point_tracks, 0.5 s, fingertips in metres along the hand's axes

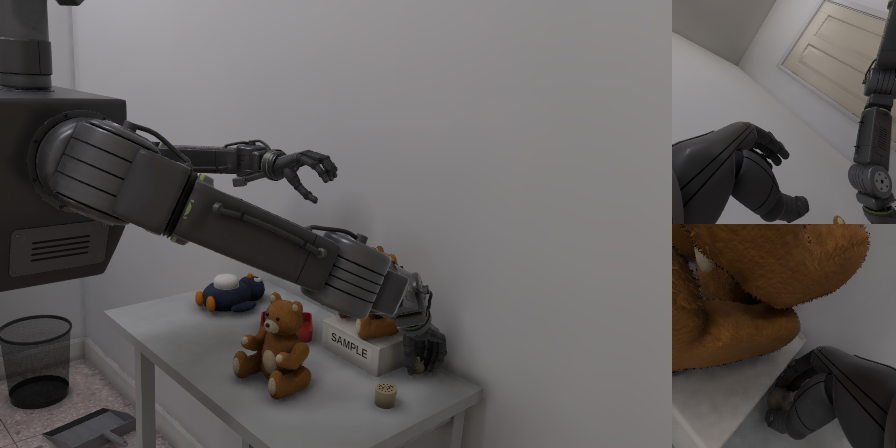R 154 273 1178, -6 97 25, 61 -16 78, 22, tips 13 22 104, 18 56 105, 3 56 105, -10 52 102, -23 53 92. L -33 -70 1197, 65 70 -29, -43 65 62, 46, tips 13 -11 105, 17 -69 106, 4 -69 105, -10 -69 102, -23 -71 92. Base. Camera 562, 6 -97 -25
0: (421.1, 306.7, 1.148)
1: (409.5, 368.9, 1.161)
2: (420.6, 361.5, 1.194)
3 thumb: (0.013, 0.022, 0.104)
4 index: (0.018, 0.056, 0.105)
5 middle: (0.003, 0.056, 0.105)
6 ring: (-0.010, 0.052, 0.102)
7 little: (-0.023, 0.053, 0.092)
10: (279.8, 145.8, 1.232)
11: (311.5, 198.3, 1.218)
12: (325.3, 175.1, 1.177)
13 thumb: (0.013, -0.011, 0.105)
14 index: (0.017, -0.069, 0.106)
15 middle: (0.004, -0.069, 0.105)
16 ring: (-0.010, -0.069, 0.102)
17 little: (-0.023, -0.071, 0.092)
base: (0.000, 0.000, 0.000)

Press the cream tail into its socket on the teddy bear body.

0: (424.8, 291.7, 1.129)
1: (413.1, 351.8, 1.156)
2: (420.5, 347.2, 1.176)
3 thumb: (0.014, 0.036, 0.100)
4 index: (0.017, 0.047, 0.102)
5 middle: (0.003, 0.049, 0.103)
6 ring: (-0.010, 0.050, 0.102)
7 little: (-0.023, 0.052, 0.092)
10: (279.8, 145.8, 1.232)
11: (311.4, 198.3, 1.218)
12: (325.3, 174.9, 1.176)
13 thumb: (0.013, -0.010, 0.104)
